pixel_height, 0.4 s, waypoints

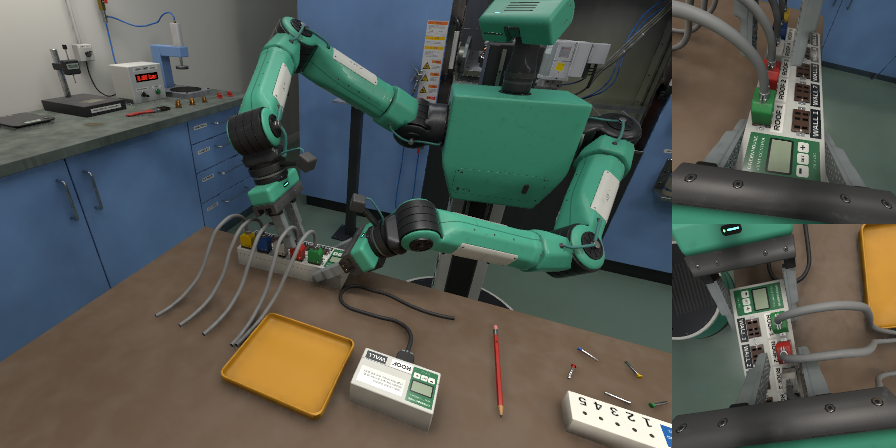R -70 370 595, 31 94 -11, -33 0 -94, 33. L -4 433 598, -75 61 27, 34 0 94, 78. Camera 460, 2 50 87, 100 -3 0

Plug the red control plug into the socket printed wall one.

R296246068500500500500 L326262027500500500490
